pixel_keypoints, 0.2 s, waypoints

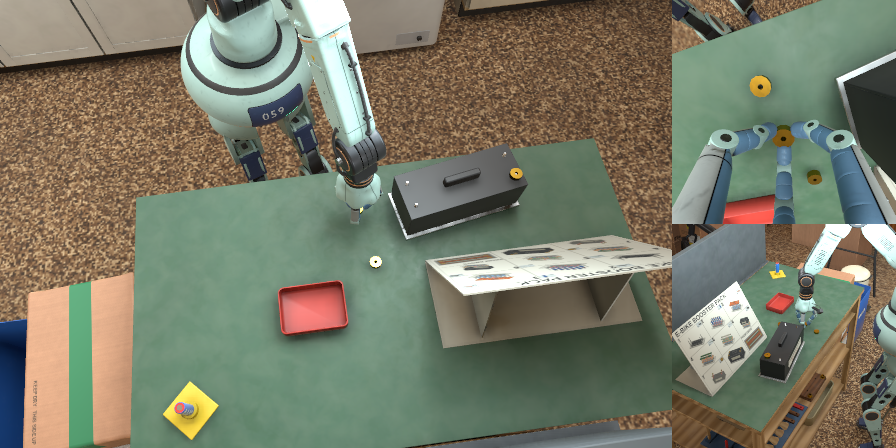R 48 -36 1156, 3 39 92, 78 57 -26, 19, tips 0 -18 146, 16 8 147, -15 9 147. Base. Camera 1097, -3 -39 -92

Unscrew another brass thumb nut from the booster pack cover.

R521444519517475516525485519t500510495i487492493m515491492 B500500500
